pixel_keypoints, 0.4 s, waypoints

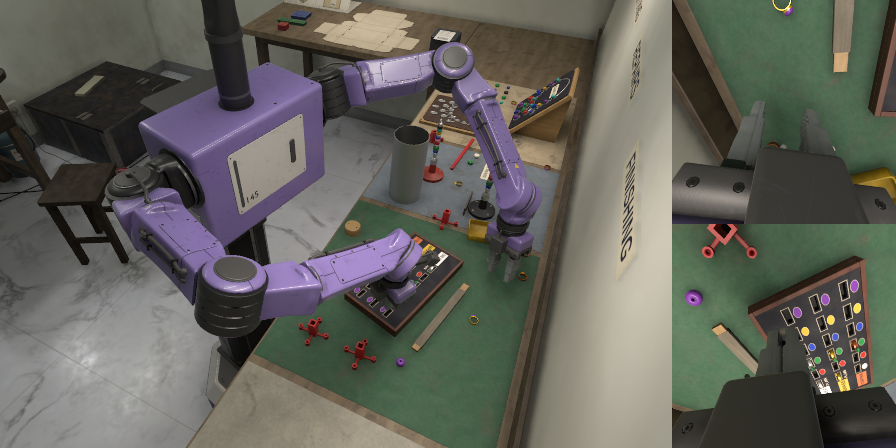R 118 173 997, 3 56 83, -56 -68 48, 5. L 402 114 1082, 3 83 56, -55 -45 70, 38. Base. Camera 930, -1 -71 -70

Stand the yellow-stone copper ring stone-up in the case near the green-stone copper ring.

R558557539556610524550603521 L702506514678553516703562537
